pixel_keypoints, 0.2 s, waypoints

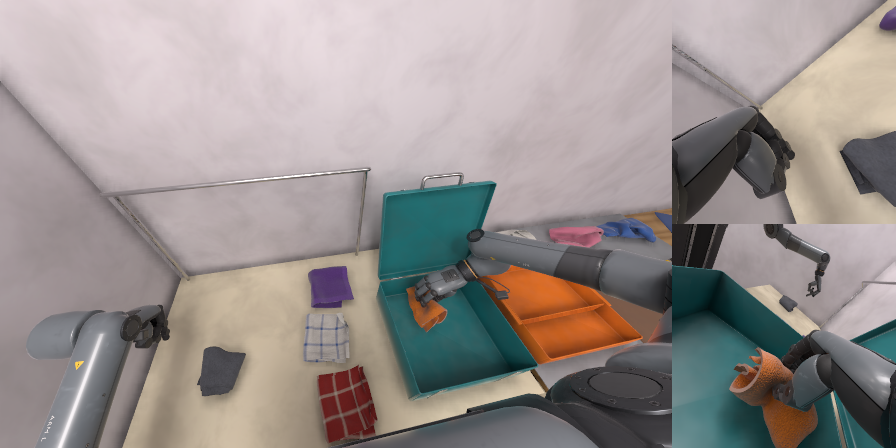R 288 241 701, -20 71 67, -96 -2 -27, 15, tips 17 32 123, 25 64 125, 6 65 125, -14 59 121. L -449 291 577, 3 83 55, 18 54 -82, 0, tips 23 -44 81, 24 -48 124, 6 -44 75, -13 -40 67. Base. Head -10 45. Camera 756, 0 -71 -71

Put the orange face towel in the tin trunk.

R612583513594614507589615513t502517495i499488496m500493497r500498499 L302623500t500500500i500500501m500500500r500500500 B500500500
